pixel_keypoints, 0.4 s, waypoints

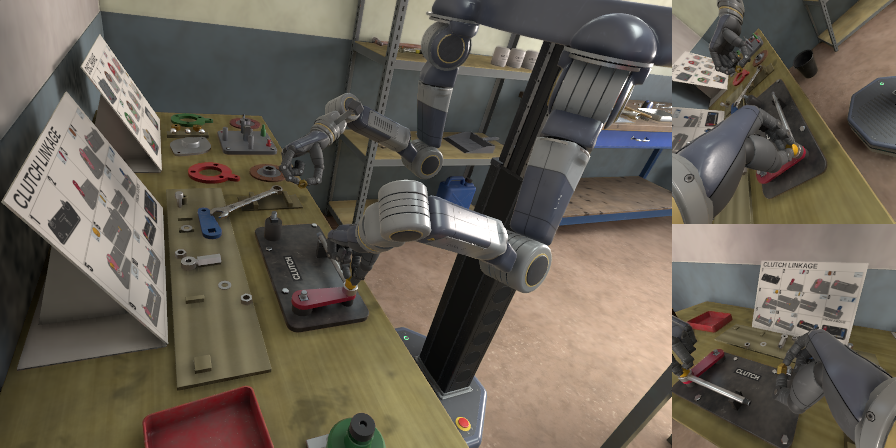R -75 -81 892, -1 99 -14, -86 -8 -50, 6, tips 18 31 107, 18 61 108, 7 44 67, -10 41 60, -22 41 54. L 31 93 745, -16 83 53, 34 55 -76, 2, tips 15 -38 124, 24 -56 126, 6 -54 122, -10 -42 60, -22 -40 54. Base. Camera 527, 15 -85 -51

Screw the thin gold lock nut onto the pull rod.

R475409537482482508474481512t500503498i501495498m500500499r500500499l501500500 L529499505517585508514576502t500494498i499504498m500498502r501501501l501500501 B500500500
